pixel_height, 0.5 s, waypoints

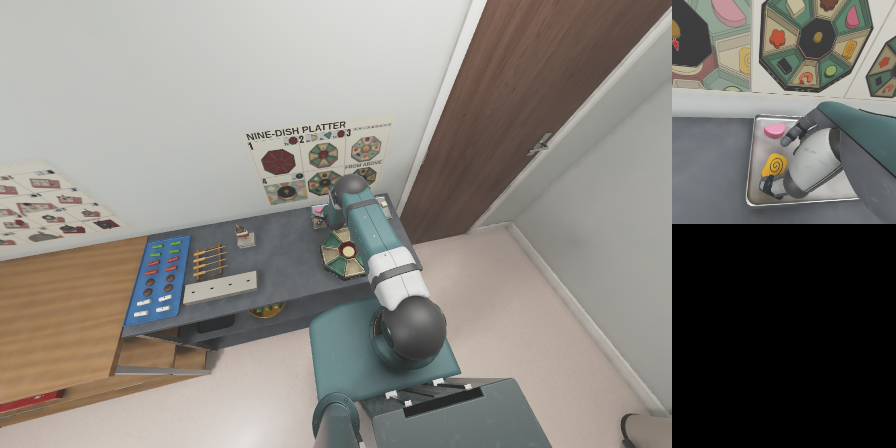R -84 945 680, -48 86 14, 27 0 96, 31, tips 15 15 125, 15 79 126, 6 44 74. Base. Camera 985, 0 83 56, 100 0 0

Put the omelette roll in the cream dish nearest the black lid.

R319219020500500500499t500500500i500500500 B500500500
